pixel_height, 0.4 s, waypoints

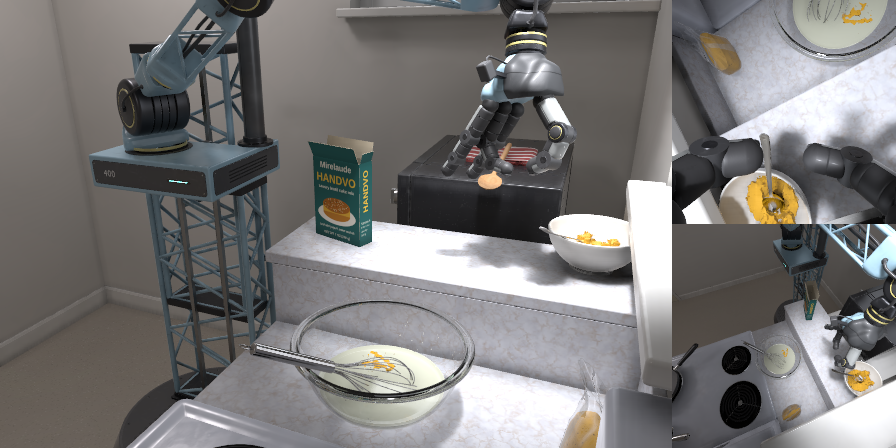R 273 236 823, -7 94 -34, -56 24 79, 29, tips 0 -28 158, 30 120 161, 0 24 160, -30 120 161. Camera 416, -1 35 93, 100 2 0

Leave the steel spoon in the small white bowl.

R510161197504501495501t500500500i500505496m500500500r500505496
